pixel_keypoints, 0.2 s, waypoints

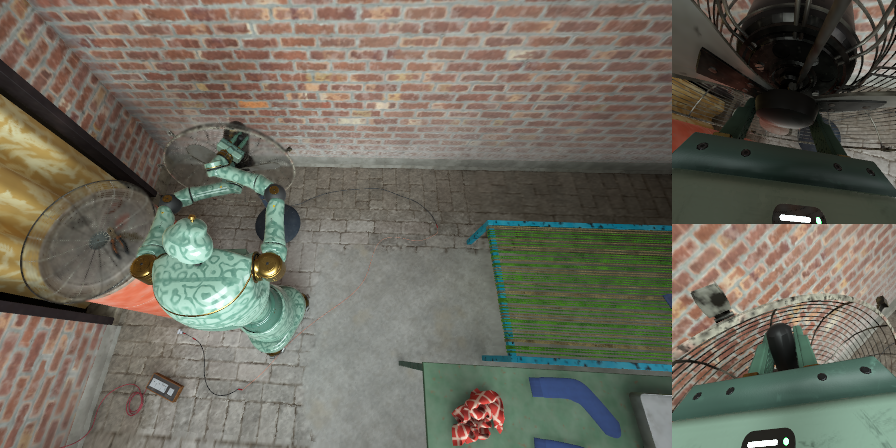R -434 -406 1373, 43 -79 44, 82 55 18, 26. L -562 -273 1606, -33 -42 84, 91 10 41, 72. Base. Camera 2359, -4 -40 -91

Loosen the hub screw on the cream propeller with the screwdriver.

R390394500404367502408370499 L398434500405426498390422502 B500500500
